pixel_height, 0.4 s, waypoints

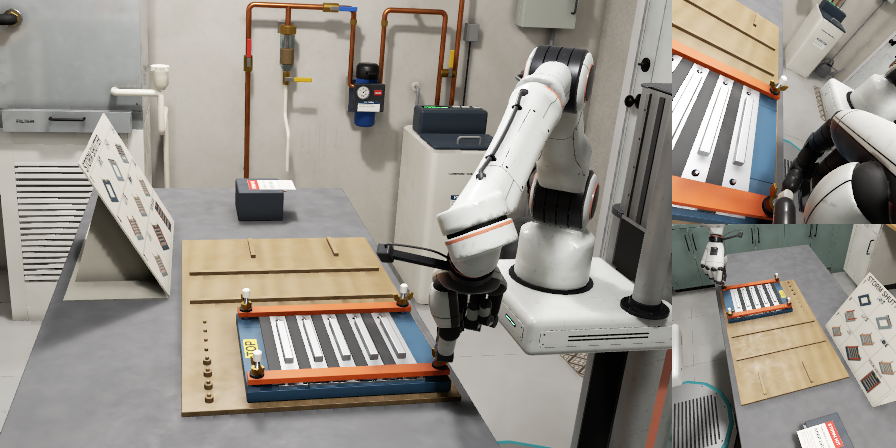R 194 577 1041, 0 100 0, 17 0 98, 0, tips 25 59 153, 25 88 155, 9 64 89, -15 61 80, -31 59 72. Base. Camera 645, 2 34 94, 100 -5 0

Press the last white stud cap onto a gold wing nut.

R442361057500499500500t500507497i501492496m500500500r500500499l501500500 B501499500
